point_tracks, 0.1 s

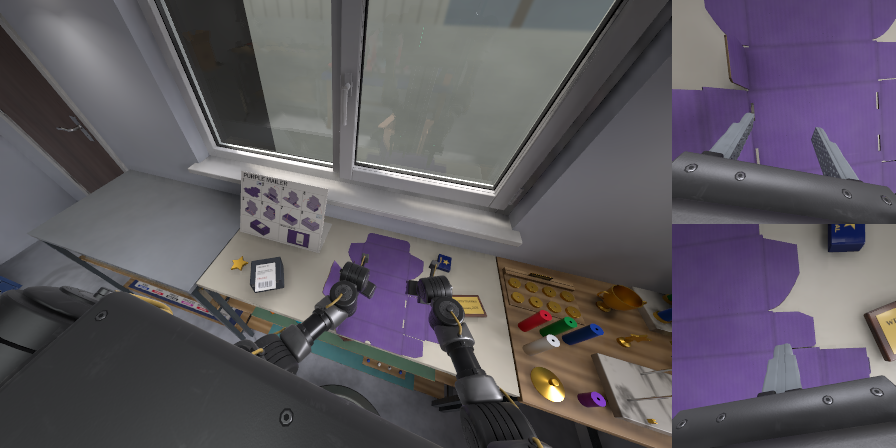R 304 249 841, 10 29 95, 98 12 -14, 0. L 95 243 845, 19 43 88, 82 43 -38, 75. Base. Camera 863, 0 -67 -74
0: (424.9, 288.7, 0.727)
1: (413.2, 288.8, 0.842)
2: (418.7, 289.7, 0.839)
10: (356.9, 281.3, 0.739)
11: (371.3, 294.5, 0.827)
12: (349.7, 280.9, 0.863)
base: (0.000, 0.000, 0.000)

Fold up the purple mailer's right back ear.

0: (437.1, 292.3, 0.739)
1: (425.9, 289.7, 0.856)
2: (431.6, 291.1, 0.852)
10: (358.8, 283.3, 0.774)
11: (372.0, 296.5, 0.861)
12: (351.2, 283.2, 0.898)
